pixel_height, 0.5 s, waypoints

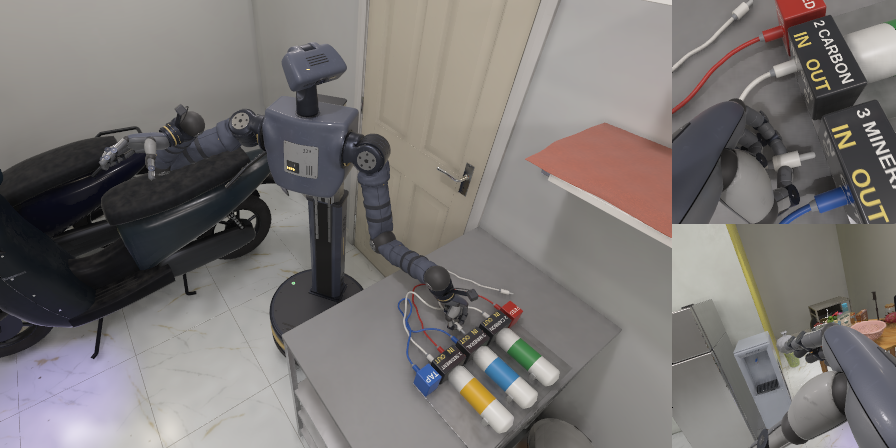R -538 560 822, -16 43 -89, -94 -35 -1, 96, tips 15 -12 123, 21 106 124, 4 106 125, -13 107 122, -28 104 102. L 390 1035 652, 3 88 -48, -73 -31 -61, 3, tips 17 -33 106, 18 -58 108, 7 -45 63, -10 -43 56, -22 -42 51. Camera 1058, 1 67 74, 100 -1 0

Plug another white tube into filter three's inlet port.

R127168499 L457329024501493501497t501496498i501505497m500500500r500500499l501501500
